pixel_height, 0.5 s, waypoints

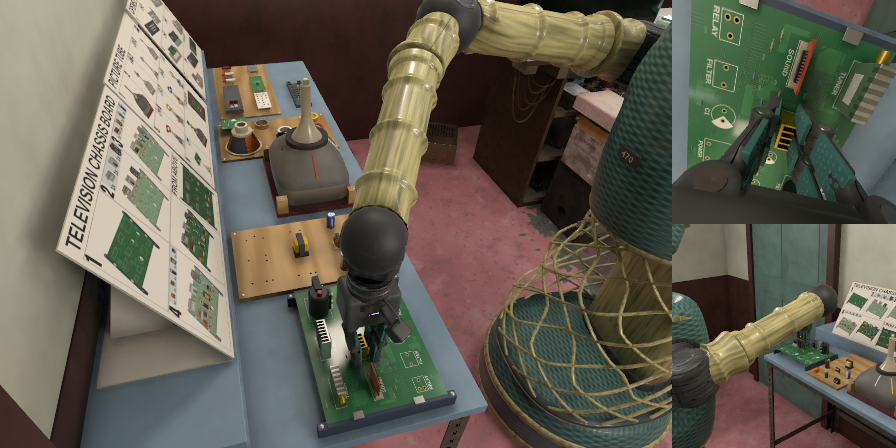R 53 617 420, 0 100 1, -97 0 -26, 17. Camera 658, 1 65 76, 100 -2 0

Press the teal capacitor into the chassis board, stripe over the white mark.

R361345039499500499512
